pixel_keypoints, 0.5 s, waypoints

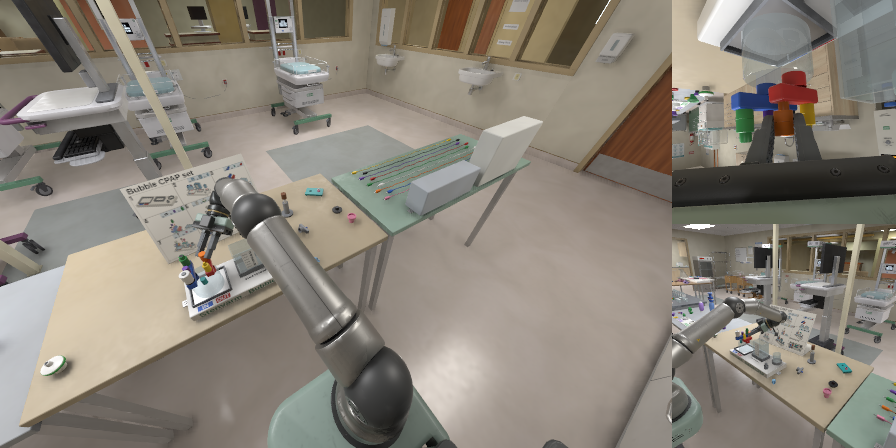R -410 93 695, -20 95 -26, 98 16 -15, 20. Base. Camera 705, 0 -72 -69

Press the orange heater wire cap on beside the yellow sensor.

R383494513367546511373548516 B500500500
